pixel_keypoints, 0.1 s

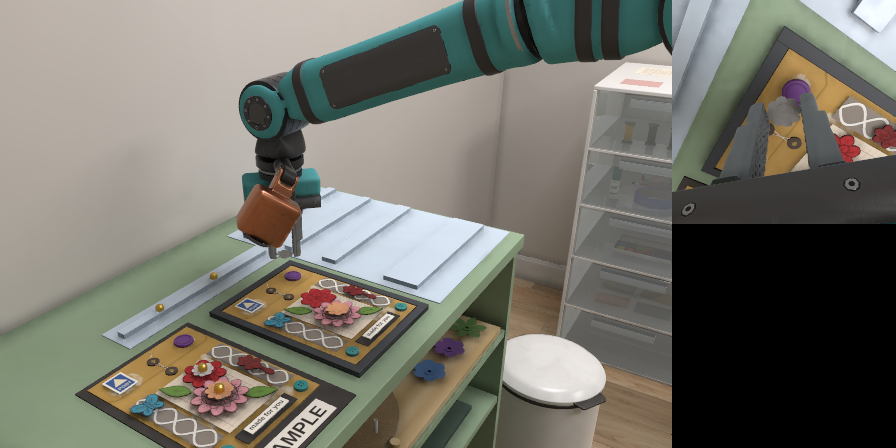R -80 38 986, 1 91 42, 98 -9 17, 26. Camera 494, -2 -91 -42

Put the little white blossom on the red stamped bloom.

R465444455454559458481555457
